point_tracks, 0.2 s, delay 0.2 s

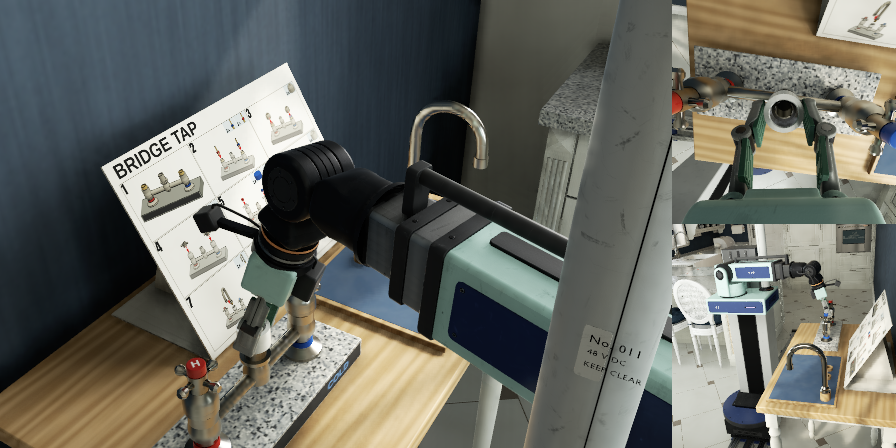R -94 123 866, -30 73 62, 35 -52 78, 38. Camera 724, 0 -83 -55
0: (280.7, 256.3, 0.793)
1: (243.7, 344.0, 0.844)
2: (265.3, 312.8, 0.889)

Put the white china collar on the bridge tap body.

0: (281.1, 266.1, 0.800)
1: (246.3, 349.7, 0.855)
2: (264.0, 323.6, 0.893)
